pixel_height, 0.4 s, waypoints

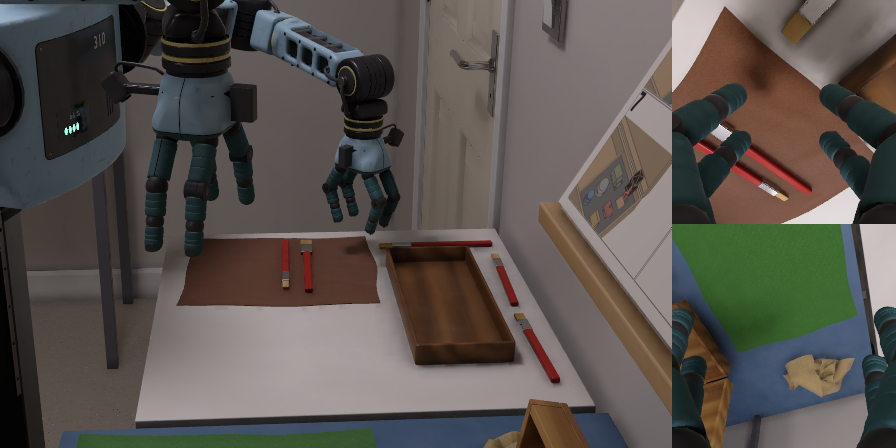R -119 355 912, 0 100 0, 27 0 96, 112, tips 19 -66 131, 19 66 131, -19 66 131, -19 -66 131. L 45 609 1556, -1 100 -1, 74 0 -67, 46, tips 19 30 131, 19 -32 131, -19 -32 131, -19 34 131. Base. Camera 678, 0 37 93, 100 -1 0

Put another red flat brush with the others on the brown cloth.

R201212323 L412211064500566498480t500490500i500511500m500511500r500488500 B500500500
